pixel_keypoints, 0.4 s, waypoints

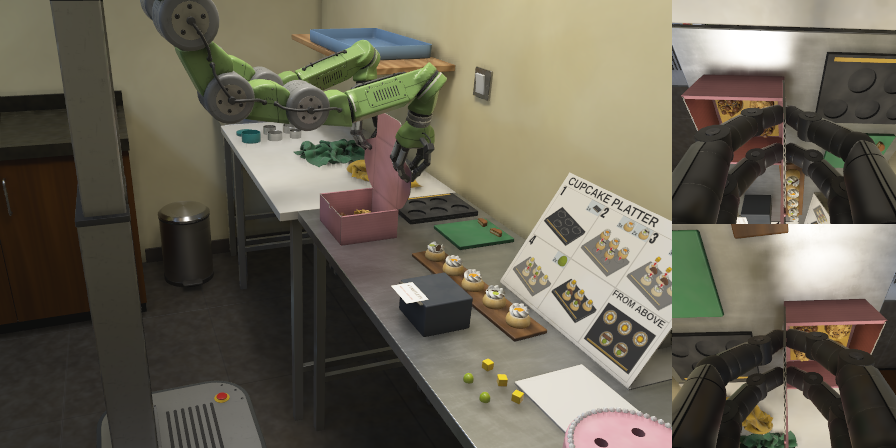R 184 -130 1611, -11 78 61, -94 12 -31, 0, tips 18 -5 146, 18 7 146, -18 6 147, -18 -5 146. L 97 -231 1834, 7 98 16, 94 -12 31, 0, tips 18 6 146, 18 -6 146, -18 -5 145, -18 7 146. Base. Camera 724, 2 -92 -40

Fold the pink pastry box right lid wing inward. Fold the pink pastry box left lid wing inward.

R578363499t500521487i500470481m500468479r500530481 L529319500t500480488i500529481m500528482r500470481 B500500500
